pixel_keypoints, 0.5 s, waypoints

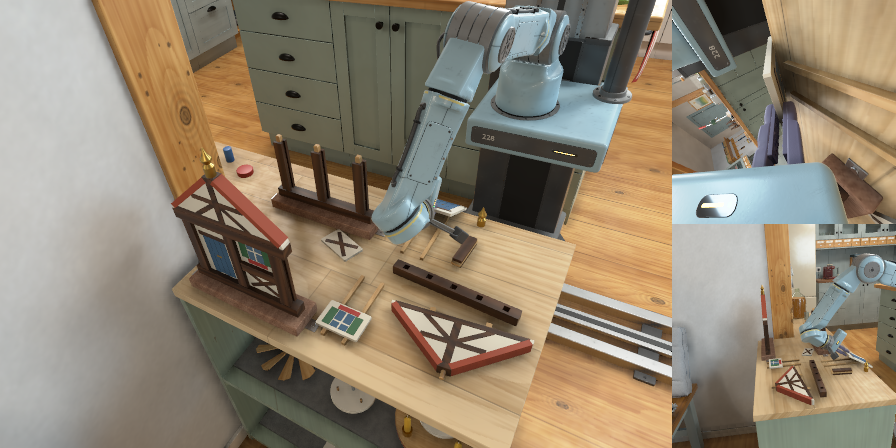R 204 -29 1007, 47 -8 88, -21 96 20, 6. Base. Camera 716, -9 -74 -67

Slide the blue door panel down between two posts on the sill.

R560382467576406477573418471 B500500500
